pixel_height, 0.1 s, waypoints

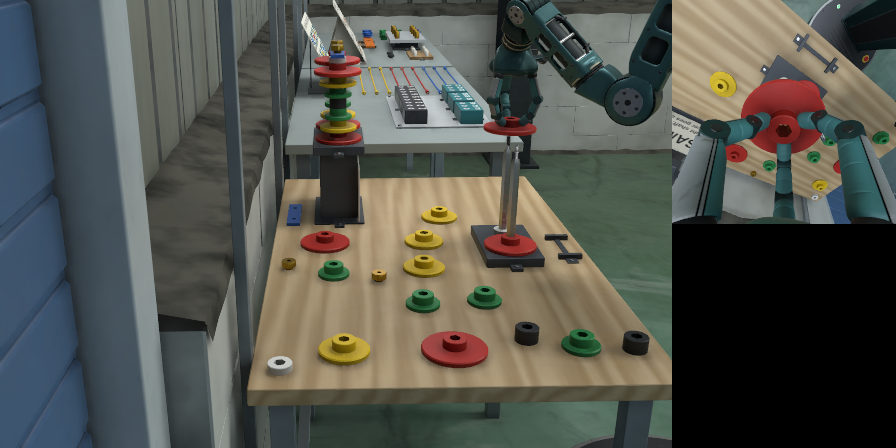R 362 367 1632, 0 100 -1, 7 -1 -100, 34, tips 0 -26 152, 23 13 152, -20 12 152. Base. Camera 650, 0 35 94, 100 1 0

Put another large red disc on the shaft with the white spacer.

R508126265500499500486t500512496i485492493m514492494 B500500500
